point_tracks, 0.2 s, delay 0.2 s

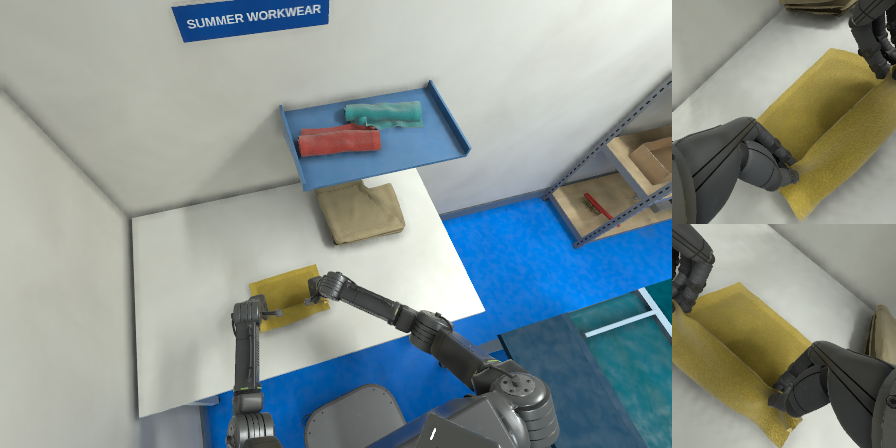R -75 251 1188, -9 73 67, -43 -64 64, 3, tips 13 25 105, 16 40 105, 3 42 106, -10 38 102, -23 40 92. L -234 297 1153, 10 68 73, 23 70 -68, 2, tips 12 -26 106, 18 -41 105, 2 -41 106, -11 -38 102, -23 -40 92. Base. Camera 1214, 6 -47 -88
0: (314.8, 274.4, 1.107)
1: (314.5, 299.4, 1.180)
2: (311.8, 294.1, 1.195)
3: (0.013, 0.025, 0.105)
4: (0.016, 0.040, 0.105)
5: (0.003, 0.042, 0.106)
6: (-0.010, 0.038, 0.102)
7: (-0.023, 0.040, 0.092)
10: (254.6, 293.4, 1.066)
11: (264.5, 315.7, 1.146)
12: (263.9, 309.8, 1.161)
13: (0.012, -0.026, 0.106)
14: (0.018, -0.041, 0.105)
15: (0.002, -0.041, 0.106)
16: (-0.011, -0.038, 0.102)
17: (-0.023, -0.040, 0.092)
base: (0.000, 0.000, 0.000)

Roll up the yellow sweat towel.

0: (314.2, 273.8, 1.116)
1: (313.7, 298.2, 1.191)
2: (311.5, 293.7, 1.204)
3: (0.014, 0.044, 0.099)
4: (0.016, 0.031, 0.101)
5: (0.003, 0.037, 0.103)
10: (254.8, 292.6, 1.075)
11: (264.5, 314.4, 1.156)
12: (264.0, 309.1, 1.169)
13: (0.015, -0.046, 0.099)
14: (0.016, -0.031, 0.101)
15: (0.003, -0.036, 0.103)
16: (-0.011, -0.039, 0.102)
